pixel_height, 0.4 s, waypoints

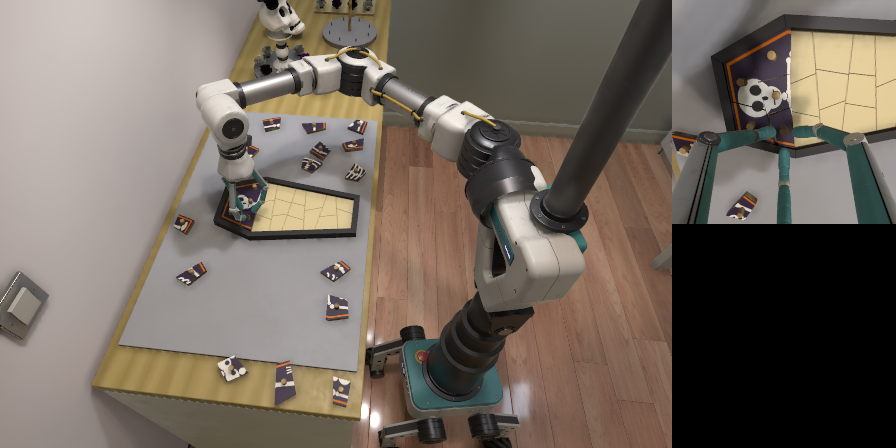R -239 852 677, -3 100 -3, 75 0 -66, 25, tips 0 -19 200, 17 10 199, -16 10 199. Base. Camera 920, 0 80 60, 100 1 0

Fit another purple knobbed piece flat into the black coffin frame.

R246211060504500497501t500500500i500500500m500500500 B500500500
